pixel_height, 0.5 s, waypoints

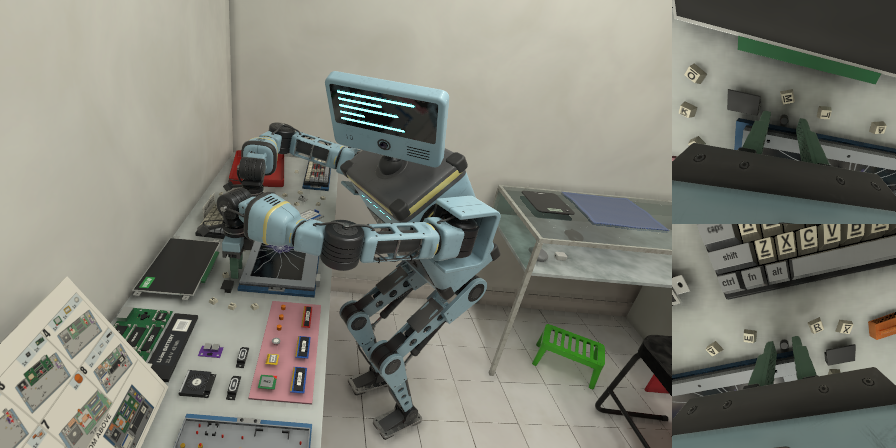R -215 717 1249, 0 100 0, 3 0 100, 24. L -219 717 1004, 0 100 0, 3 0 100, 38. Base. Camera 742, 4 48 88, 100 -9 0

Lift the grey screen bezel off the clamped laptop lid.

R256211075501481500500 L254267047 B500500500
